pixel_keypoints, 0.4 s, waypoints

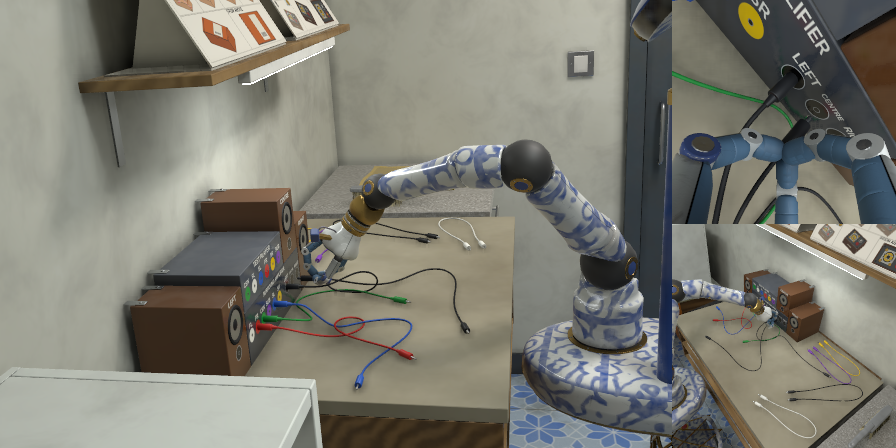R -48 120 1710, -55 75 37, -10 -50 86, 1, tips 0 -8 133, 6 3 129, -7 7 133. Base. Camera 687, -8 -95 -30

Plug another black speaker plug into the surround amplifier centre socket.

R503522503474584504473579501t500509493i492495494m513489488 B500500500
